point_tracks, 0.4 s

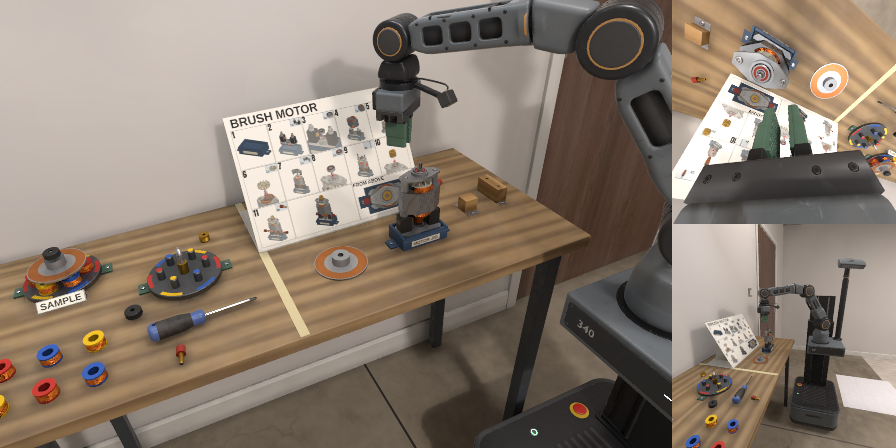R 123 -169 939, 7 83 55, -47 51 -72, 14. Base. Camera 634, -6 -83 -56
0: (397.7, 75.5, 0.873)
1: (401.1, 133.6, 0.951)
2: (394.6, 140.3, 0.926)
base: (0.000, 0.000, 0.000)

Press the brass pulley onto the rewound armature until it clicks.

0: (397.6, 75.7, 0.874)
1: (401.0, 133.8, 0.951)
2: (394.5, 140.5, 0.927)
base: (0.013, 0.000, -0.002)
